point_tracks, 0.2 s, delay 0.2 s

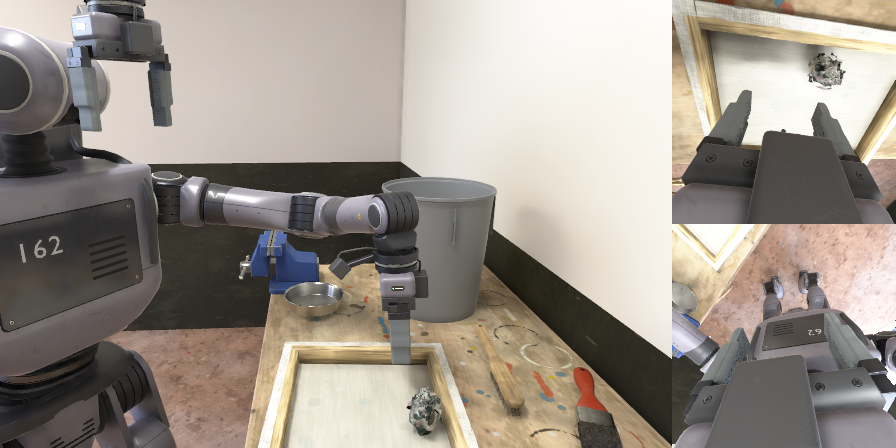R -270 -137 617, 0 96 27, -53 23 -82, 94. L 100 186 745, 7 97 21, -9 22 -97, 76. Camera 494, 0 -96 -27
0: (116.4, 19.0, 0.585)
1: (164.0, 116.4, 0.663)
2: (85.9, 120.5, 0.570)
10: (395.3, 268.6, 0.719)
11: (400.1, 356.2, 0.698)
12: (397.6, 328.1, 0.791)

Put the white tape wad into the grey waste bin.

0: (116.4, 19.0, 0.585)
1: (164.0, 116.3, 0.663)
2: (86.0, 120.5, 0.570)
10: (416.2, 288.0, 0.667)
11: (424.6, 383.6, 0.644)
12: (418.8, 350.8, 0.737)
